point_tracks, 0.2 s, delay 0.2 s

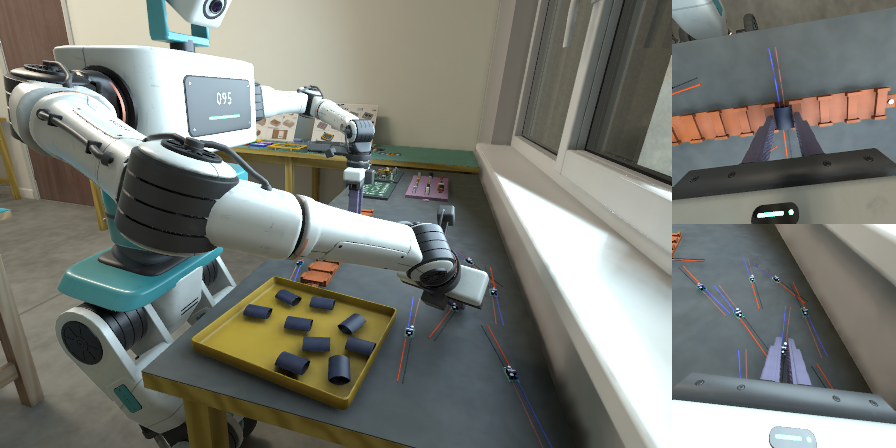R 225 142 680, 43 41 81, 81 23 -54, 10. L 53 -2 1050, -4 94 34, 28 -32 91, 36. Base. Camera 378, 3 -94 -34
0: (443.6, 281.1, 0.583)
1: (447.7, 296.2, 0.688)
2: (463.6, 301.7, 0.672)
10: (355.8, 181.7, 1.009)
11: (355.6, 219.4, 1.075)
12: (351.1, 225.6, 1.024)
base: (0.000, 0.000, 0.000)

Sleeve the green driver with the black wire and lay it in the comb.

0: (445.9, 255.7, 0.566)
1: (450.5, 275.4, 0.671)
2: (465.4, 280.1, 0.656)
10: (355.4, 173.6, 0.995)
11: (354.9, 212.2, 1.062)
12: (351.1, 218.3, 1.011)
